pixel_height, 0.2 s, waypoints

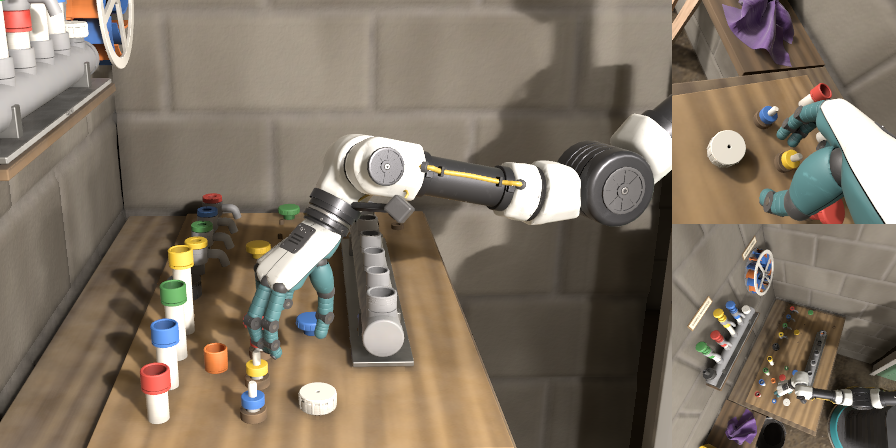R -49 470 929, 0 100 0, -79 0 -61, 57, tips 15 11 124, 24 83 125, 6 82 125, -10 40 66, -21 39 60. Base. Camera 552, 0 33 94, 100 0 0

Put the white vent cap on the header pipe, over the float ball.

R317369058500475500501t500500500i500500500m500500500r500500500l500500500 B500501500
